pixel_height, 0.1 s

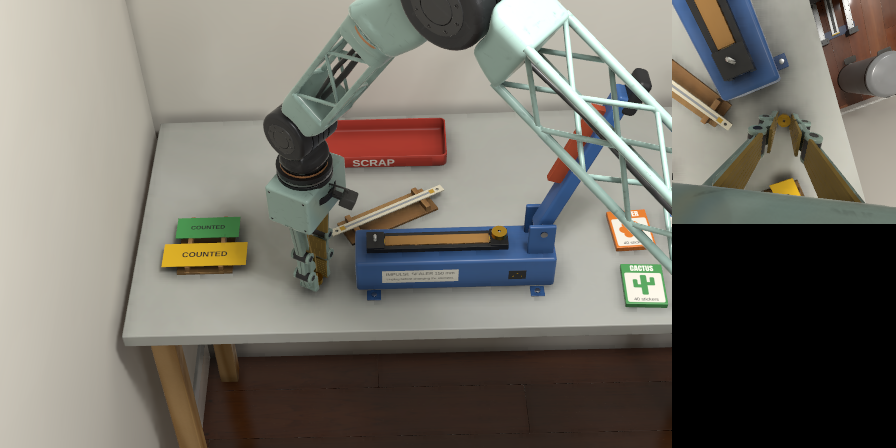R -115 1456 1283, 0 100 0, -50 0 -86, 25. Base. Camera 1486, -4 72 69, 100 5 0

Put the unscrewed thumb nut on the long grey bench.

R314270029500500500516 B500500500
